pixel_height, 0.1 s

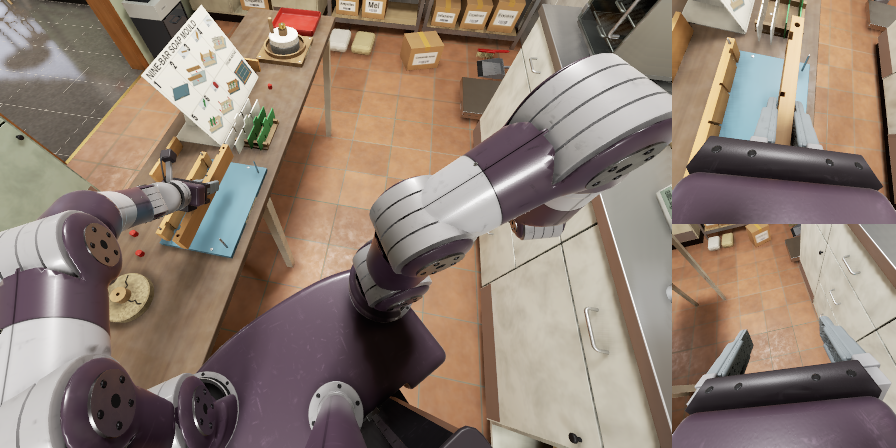R 397 537 391, 26 60 76, 96 -6 -28, 94. L -351 616 447, 14 69 71, 98 1 -20, 22. Base. Camera 769, 0 88 47, 100 0 0

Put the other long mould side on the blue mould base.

R500184232500500500500 L227178147501500499478
